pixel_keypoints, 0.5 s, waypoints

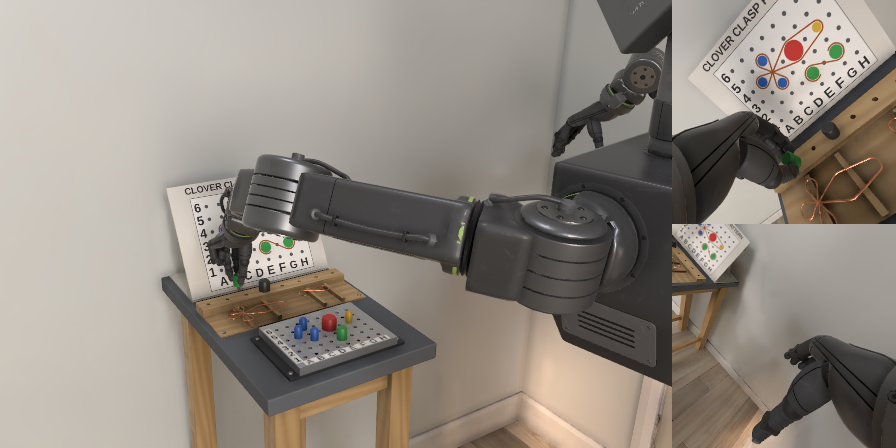R 476 -132 1329, -1 94 35, -67 -26 69, 81, tips 13 -10 103, 18 89 104, 3 90 105, -11 90 102, -24 88 86. L -179 95 1233, -1 93 36, 53 31 -79, 11, tips 13 -27 104, 20 -52 105, 5 -51 106, -8 -33 50, -18 -34 45. Base. Camera 1378, 1 -93 -35

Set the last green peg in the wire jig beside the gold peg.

R748307500764406500717391500 L465497449468597454463591447t500487496i499505498m499506497r500499498l500499498 B500500500
